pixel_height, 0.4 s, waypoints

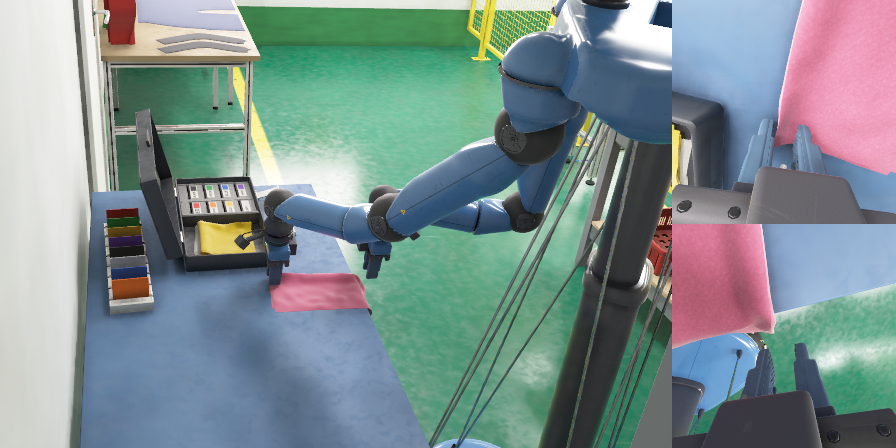R 173 1082 1663, -4 98 18, -22 -19 96, 22. L -66 1081 1607, -4 98 18, 22 19 -96, 22. Base. Camera 1102, 4 50 87, 100 -8 0

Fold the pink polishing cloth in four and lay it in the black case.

R372255062506499502500 L274261062507499501500
